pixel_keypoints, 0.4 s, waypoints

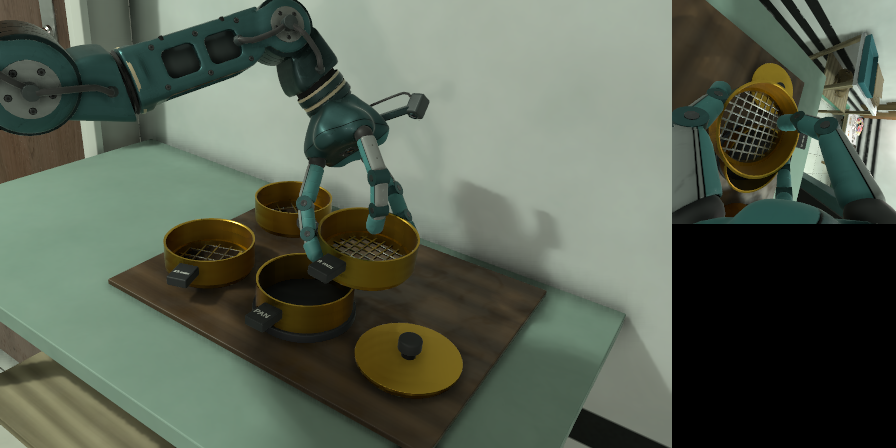R 43 2 677, 29 92 -27, -59 -5 -81, 81, tips 0 -76 154, 0 0 145, -61 35 156. Base. Camera 442, 7 -89 -46

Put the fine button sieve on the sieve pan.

R490360498541505488497499506t500516502i500500500m523487502 B500500500
